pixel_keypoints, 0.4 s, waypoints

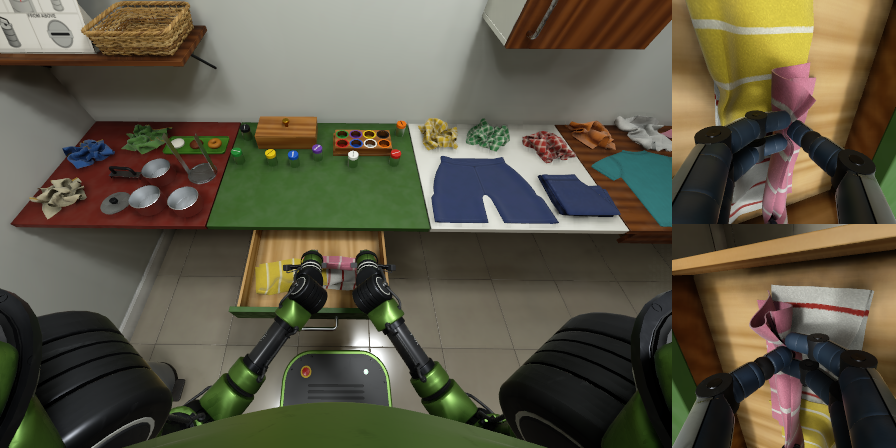R 89 140 853, 0 17 99, 0 99 -17, 0, tips 0 -2 141, 12 10 145, -12 2 144. L -69 140 853, 0 17 99, 0 -99 17, 0, tips 0 11 147, 12 -3 142, -12 -4 142. Base. Head 0 57. Camera 1565, 0 -54 -84

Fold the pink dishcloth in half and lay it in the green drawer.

R529570502525565502525574501t500515492i500483492m500488494 L475570502479565501479574501t500494498i500504498m500503498 B500500500
